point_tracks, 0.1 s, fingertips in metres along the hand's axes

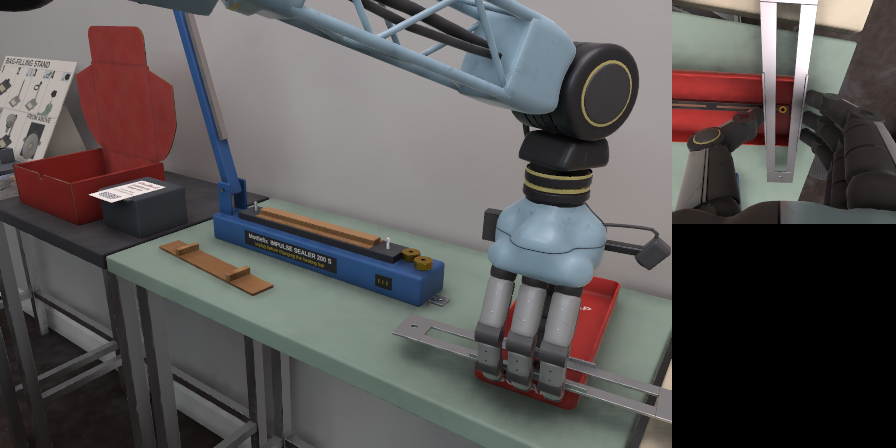R 209 139 596, 0 94 35, -54 29 -79, 48, tips 0 -38 176, 30 34 178, 0 34 178, -30 34 178. Base. Camera 382, 0 -94 -35
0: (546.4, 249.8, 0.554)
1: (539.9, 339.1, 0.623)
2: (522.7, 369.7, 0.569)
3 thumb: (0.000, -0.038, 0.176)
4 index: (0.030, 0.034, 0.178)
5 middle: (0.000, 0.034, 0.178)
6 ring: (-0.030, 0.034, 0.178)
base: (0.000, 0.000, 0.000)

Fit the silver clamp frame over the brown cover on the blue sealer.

0: (547.0, 244.0, 0.553)
1: (538.7, 337.4, 0.615)
2: (525.4, 360.6, 0.573)
3 thumb: (0.000, -0.025, 0.173)
4 index: (0.030, 0.027, 0.177)
5 middle: (0.000, 0.028, 0.177)
6 ring: (-0.030, 0.028, 0.177)
